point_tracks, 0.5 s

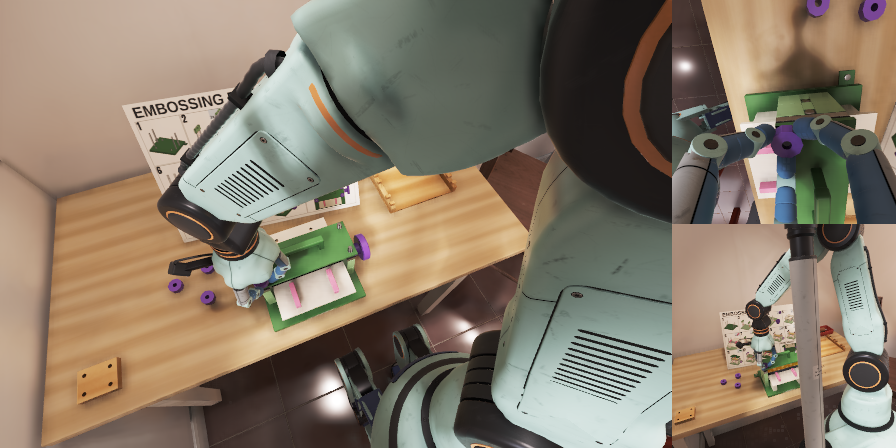R -129 98 538, 0 50 87, 24 -84 49, 21, tips 0 -17 147, 20 6 146, -13 10 146. Base. Head -22 60. Camera 642, 0 -50 -87
0: (242.3, 250.0, 0.434)
1: (256.3, 290.5, 0.528)
2: (264.6, 268.8, 0.548)
3: (0.000, -0.017, 0.147)
4: (0.020, 0.006, 0.146)
5: (-0.013, 0.010, 0.146)
base: (0.000, 0.000, 0.000)
head: (-0.383, 1.048)

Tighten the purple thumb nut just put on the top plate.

0: (240.3, 248.2, 0.434)
1: (253.5, 291.1, 0.526)
2: (263.7, 265.4, 0.550)
3: (0.000, -0.022, 0.147)
4: (0.024, 0.008, 0.146)
5: (-0.017, 0.012, 0.147)
head: (-0.382, 1.046)
